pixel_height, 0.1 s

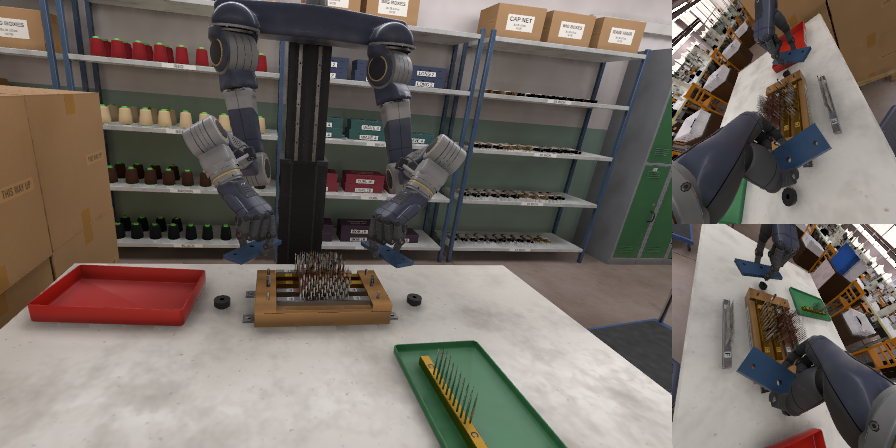R -145 311 717, -1 100 1, 89 1 -46, 25, tips 16 19 124, 15 74 125, 7 44 63, -10 42 57, -22 42 51. L 135 311 751, 1 100 0, 87 0 50, 25, tips 15 -18 124, 15 -72 125, 7 -45 63, -10 -42 56, -22 -42 51. Base. Camera 417, 3 33 94, 100 -8 0

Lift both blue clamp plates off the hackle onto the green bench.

R245240104500538500485t502521495i502479495m500500500r500500500l500500499 L392245101501475500485t501479496i503520495m500500500r500500500l500500500 B500500500
